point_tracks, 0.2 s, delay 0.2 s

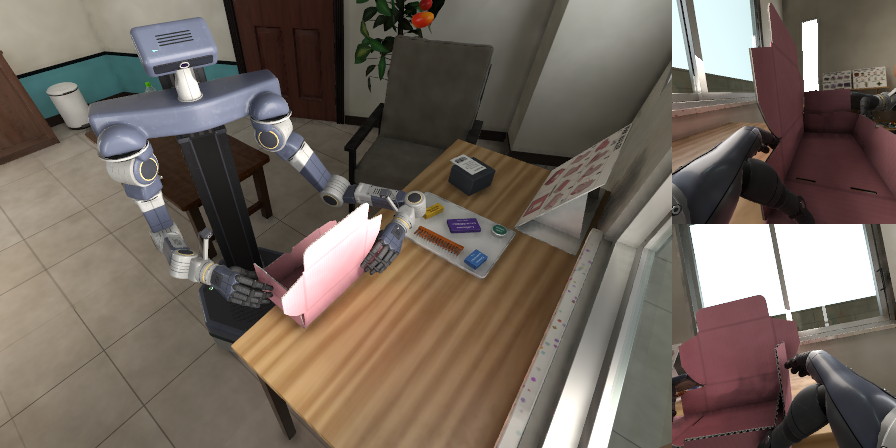R -192 158 924, 90 20 38, 35 18 -92, 96, tips 15 -14 122, 21 105 124, 4 106 125, -12 107 121, -28 105 102. L 91 102 1041, -67 69 28, 11 -28 95, 96, tips 21 12 122, 21 -107 124, 4 -106 125, -13 -107 121, -28 -104 102. Base. Camera 1621, -2 -71 -70
0: (217.7, 275.1, 0.879)
1: (260.6, 274.8, 0.978)
2: (267.3, 289.2, 0.871)
3: (0.015, -0.014, 0.122)
4: (0.021, 0.105, 0.124)
5: (0.004, 0.106, 0.125)
6: (-0.012, 0.107, 0.121)
7: (-0.028, 0.105, 0.102)
10: (393.3, 229.8, 1.008)
11: (365.3, 249.9, 1.097)
12: (364.4, 264.4, 0.986)
13: (0.021, 0.012, 0.122)
14: (0.021, -0.107, 0.124)
15: (0.004, -0.106, 0.125)
16: (-0.013, -0.107, 0.121)
17: (-0.028, -0.104, 0.102)
base: (0.000, 0.000, 0.000)

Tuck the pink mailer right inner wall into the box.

0: (226.3, 278.2, 0.852)
1: (265.1, 277.0, 0.962)
2: (279.0, 290.0, 0.861)
3: (0.015, -0.011, 0.123)
4: (0.021, 0.106, 0.124)
5: (0.004, 0.105, 0.125)
6: (-0.013, 0.108, 0.121)
10: (392.7, 231.1, 1.014)
11: (364.8, 251.6, 1.101)
12: (364.0, 265.3, 0.990)
13: (0.008, 0.016, 0.120)
14: (0.022, -0.109, 0.123)
15: (0.004, -0.107, 0.125)
16: (-0.013, -0.107, 0.122)
17: (-0.028, -0.105, 0.102)
